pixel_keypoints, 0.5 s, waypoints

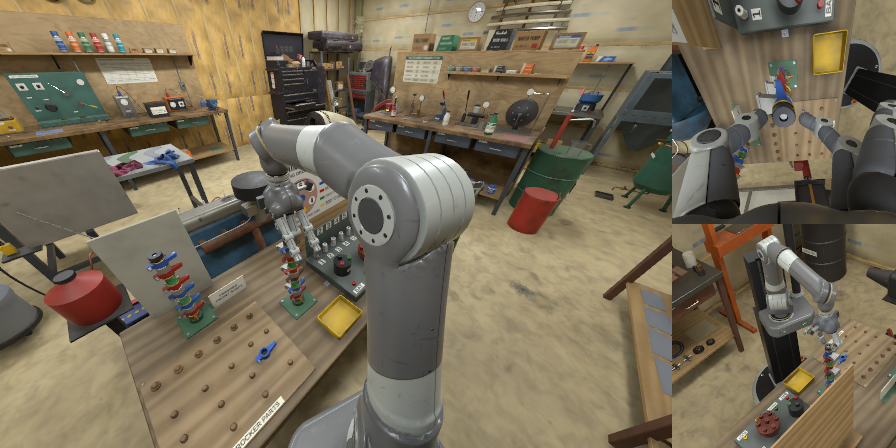R -148 34 682, 0 80 59, 62 47 -63, 42, tips 0 -35 176, 30 121 160, 0 31 178, -30 121 160. Camera 770, 0 -80 -60

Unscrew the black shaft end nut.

R445468508449514494454522521t500522495i500500500m500470491r500499501
